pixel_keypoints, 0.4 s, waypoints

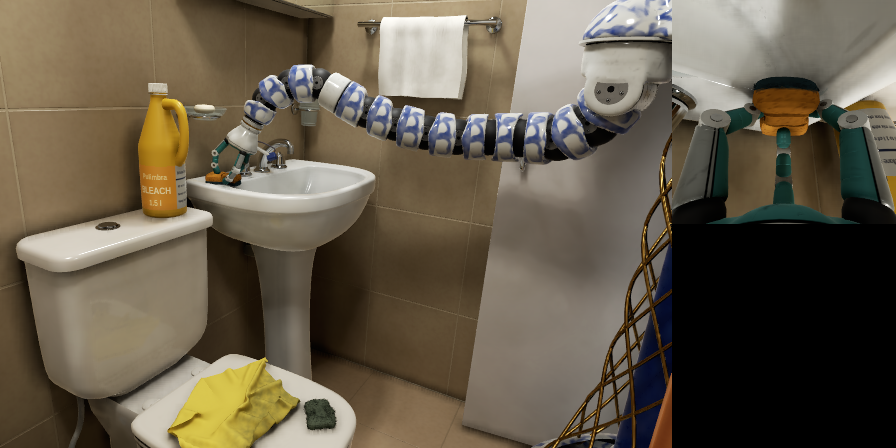R -314 -139 1294, -52 81 27, -47 0 -88, 38, tips 0 -28 147, 25 18 147, -19 10 146. Camera 1130, 5 -96 -29

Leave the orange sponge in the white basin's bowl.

R416373477403431475391428486t500504499i496494498m501500500
